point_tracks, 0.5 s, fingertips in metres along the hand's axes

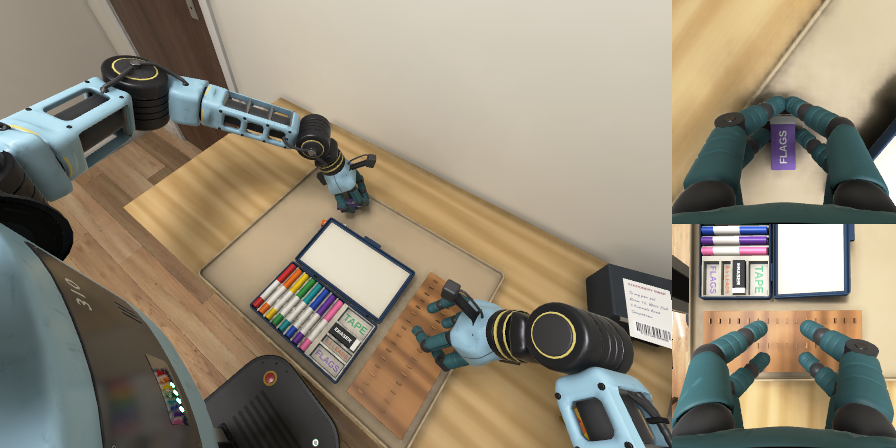R 161 169 516, -36 23 90, 63 -66 42, 30, tips 19 -23 131, 19 23 131, -19 23 131, -19 -23 131. L 55 -59 787, 45 51 73, -3 83 -56, 0, tips 19 8 131, 19 -6 132, -19 -22 131, -19 20 131. Base. Camera 1431, -3 -56 -83
0: (493.3, 332.4, 0.408)
1: (425.6, 338.8, 0.506)
2: (440.7, 314.6, 0.526)
3 thumb: (0.019, -0.023, 0.131)
4 index: (0.019, 0.023, 0.131)
5 middle: (-0.019, 0.023, 0.131)
6 ring: (-0.019, -0.023, 0.131)
10: (335.6, 168.7, 0.699)
11: (357.2, 202.5, 0.781)
12: (357.1, 196.2, 0.792)
13 thumb: (0.019, 0.008, 0.131)
14 index: (0.019, -0.006, 0.132)
15 middle: (-0.019, -0.022, 0.131)
16 ring: (-0.019, 0.020, 0.131)
base: (0.000, 0.000, 0.000)

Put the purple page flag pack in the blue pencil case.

0: (493.3, 332.4, 0.408)
1: (425.6, 338.9, 0.505)
2: (440.9, 314.5, 0.526)
10: (330.5, 165.0, 0.638)
11: (355.3, 203.4, 0.717)
12: (355.9, 196.5, 0.728)
13 thumb: (0.019, 0.004, 0.129)
14 index: (0.019, 0.002, 0.129)
15 middle: (-0.019, -0.017, 0.130)
16 ring: (-0.019, 0.014, 0.130)
